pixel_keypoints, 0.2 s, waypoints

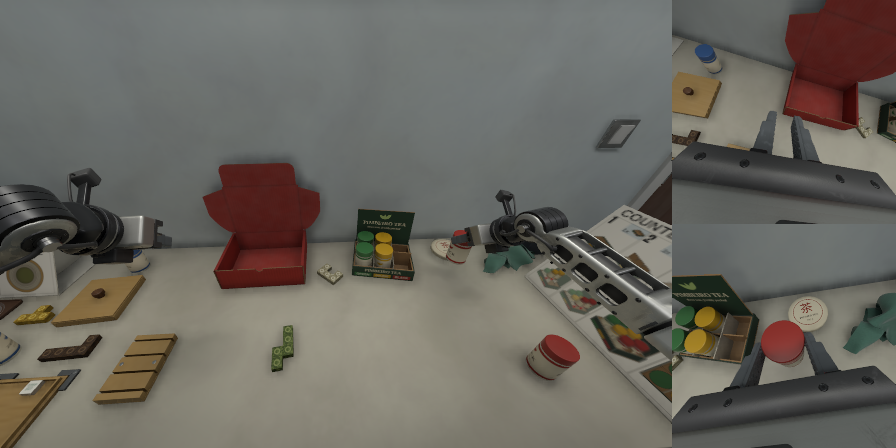R 369 43 635, -12 20 97, 99 -9 14, 55. L -360 36 450, -10 19 98, 99 -7 11, 22. Base. Camera 1359, 0 -83 -56

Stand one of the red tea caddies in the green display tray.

R634489498589507484608500500 L267511500 B500500500
